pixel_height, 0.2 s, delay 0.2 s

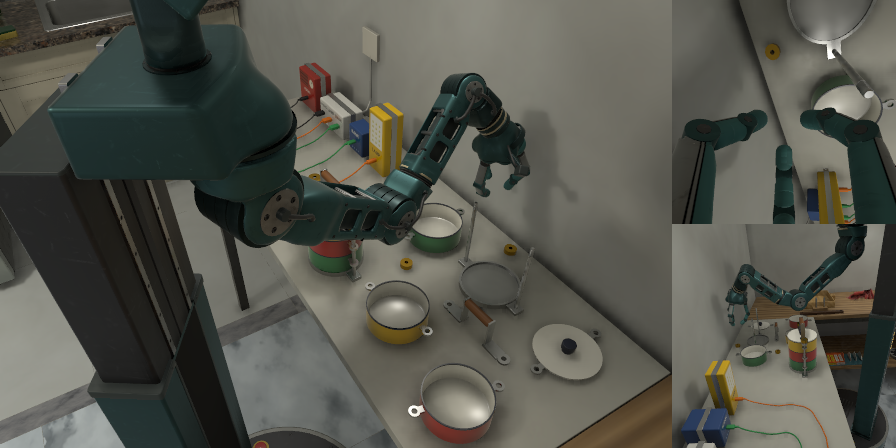R 308 683 897, 11 98 17, -96 7 27, 39, tips 0 -28 153, 24 14 153, -24 14 153. Base. Camera 860, -2 66 75, 100 4 0

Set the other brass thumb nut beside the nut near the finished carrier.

R514221100493534503501t500500500i500499500m500500500
